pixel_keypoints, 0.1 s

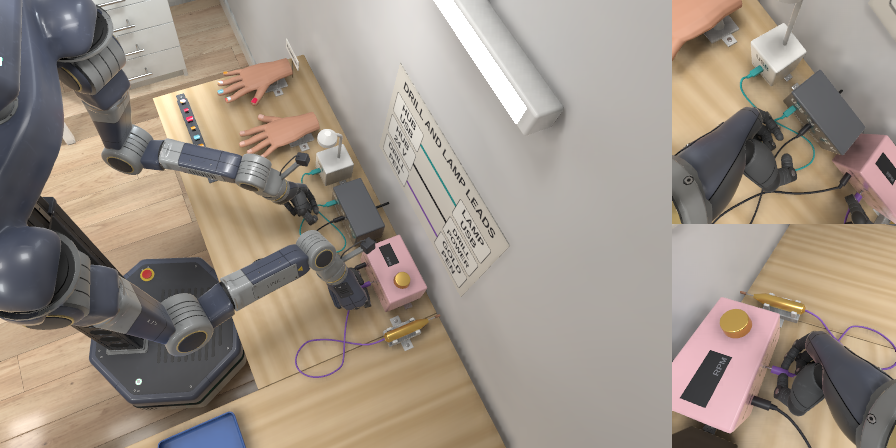R 66 153 1304, 27 -1 96, 34 94 -8, 1, tips 17 35 106, 19 55 109, 7 45 62, -10 43 55, -22 42 50. L -46 -13 1328, 55 75 36, -5 46 -89, 12, tips 17 -28 107, 17 -66 107, 6 -43 75, -10 -40 66, -22 -39 60. Base. Camera 2069, 6 -41 -91

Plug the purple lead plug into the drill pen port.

R516601499526587499528594500t502511495i502489493m500500501r500500500l501500500 L453434500480494503481488498t500499499i500500500m500500500r500500499l501501500 B500500500
